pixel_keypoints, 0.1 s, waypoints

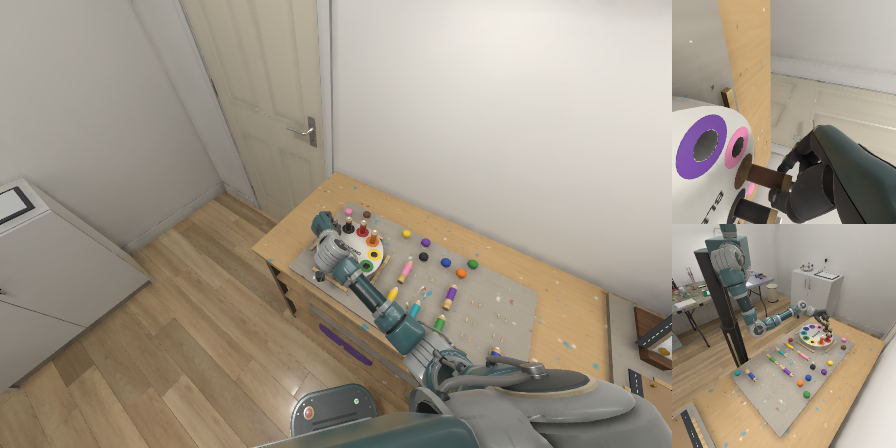R -8 1 788, 47 -22 85, -82 -46 34, 9, tips 15 29 124, 15 61 126, 6 45 64, -10 43 58, -21 42 52. Base. Camera 716, 0 -63 -78

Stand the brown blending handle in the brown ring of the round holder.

R478515508499503509494499505t501508498i501493498m500500499r500500500l500500500 B500500500
